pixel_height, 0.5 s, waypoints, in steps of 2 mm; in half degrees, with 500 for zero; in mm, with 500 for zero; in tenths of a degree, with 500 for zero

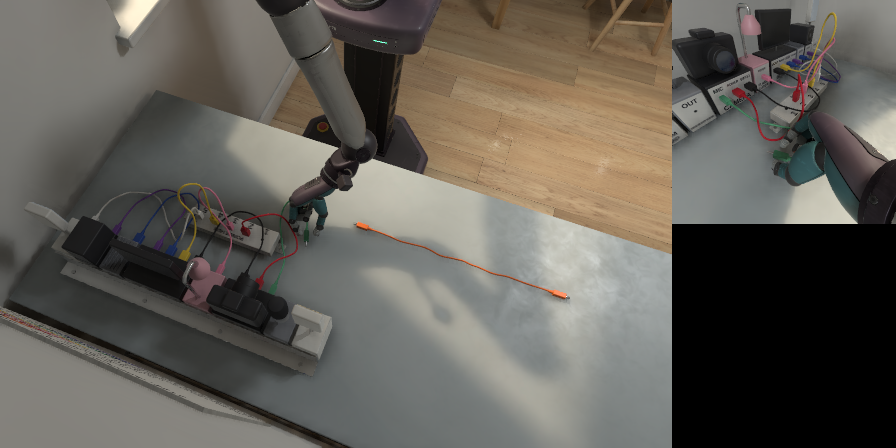R -80 987 447, -2 84 -55, -100 0 3, 12, tips 15 28 124, 15 66 126, 7 44 74, -10 41 66, -21 39 60. Base. Camera 1797, -1 90 43, 100 1 0

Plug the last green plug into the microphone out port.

R306232397500498500500t500500500i499501500m500500500r500500499l500501499 B500500500
